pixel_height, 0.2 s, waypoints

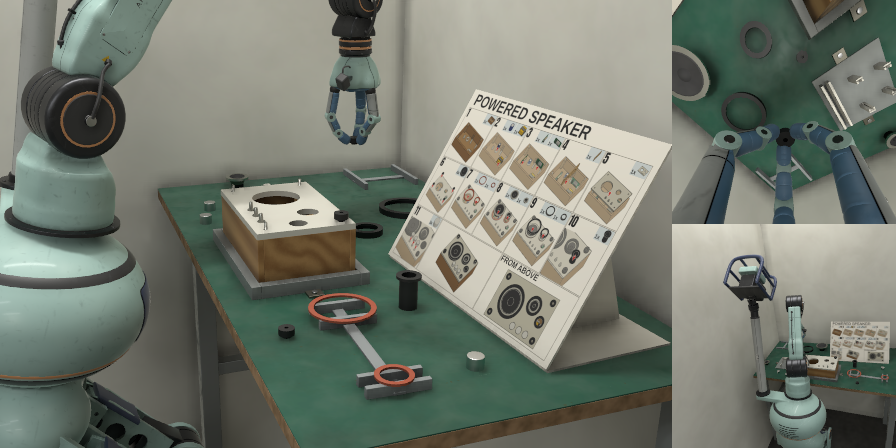R 36 334 1501, 1 100 1, -70 0 71, 15, tips 0 -14 146, 14 8 146, -14 8 146. Base. Camera 481, 0 32 95, 100 0 0

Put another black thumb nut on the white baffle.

R339138150499466501485t500512494i485492492m515492492 B500500500
